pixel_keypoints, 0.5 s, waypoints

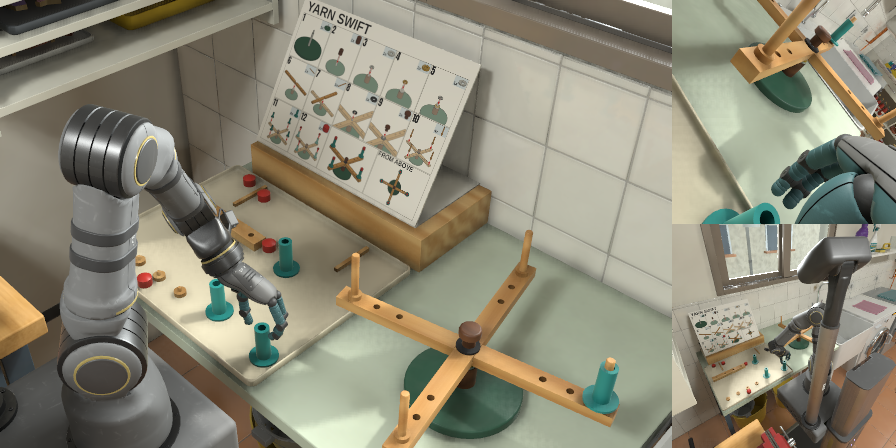R -114 154 1300, 0 79 61, 87 31 -40, 36, tips 12 15 105, 18 63 105, 3 63 106. Base. Camera 991, 0 -79 -61

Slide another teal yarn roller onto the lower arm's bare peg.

R421574510416654507436667512t500509500i500490500m500488500 B500500500
